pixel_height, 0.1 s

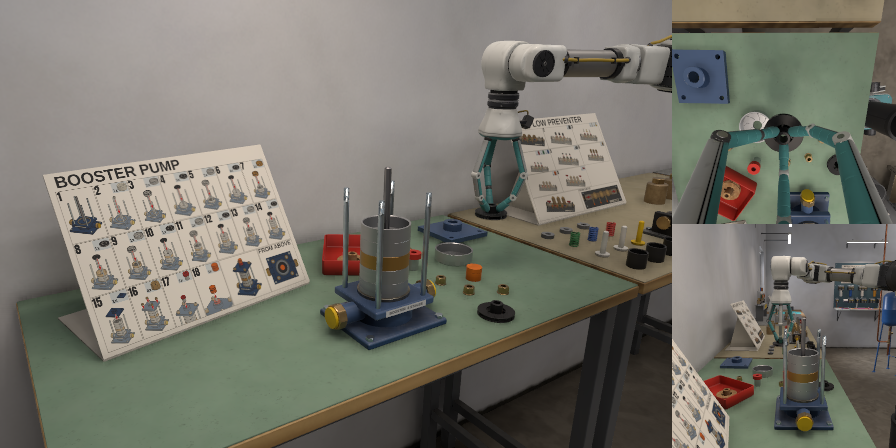R 332 315 1112, 0 100 0, 5 0 -100, 16, tips 0 -15 199, 12 7 199, -14 8 199. Camera 458, 0 31 95, 100 -1 0

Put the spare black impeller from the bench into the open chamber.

R479188188499500500485t500507498i490495496m510495496
